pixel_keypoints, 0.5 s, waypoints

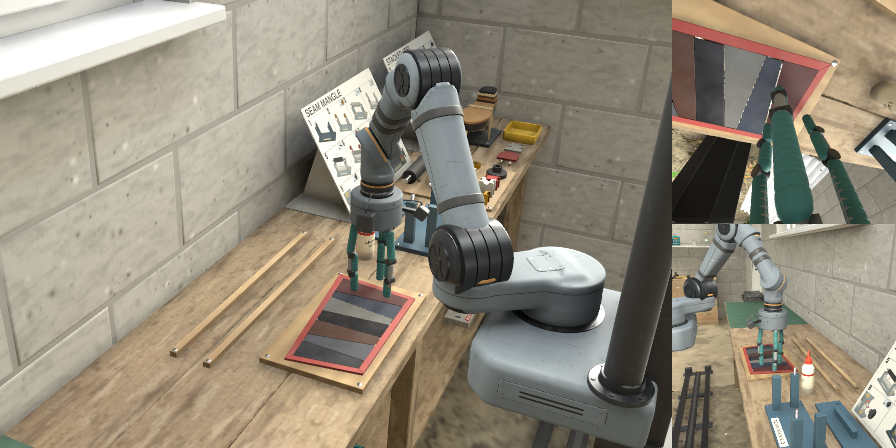R 76 118 1581, -1 90 43, -62 -34 70, 63. Base. Camera 855, 3 -89 -45

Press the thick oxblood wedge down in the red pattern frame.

R538511510550602510523577510 B500499500
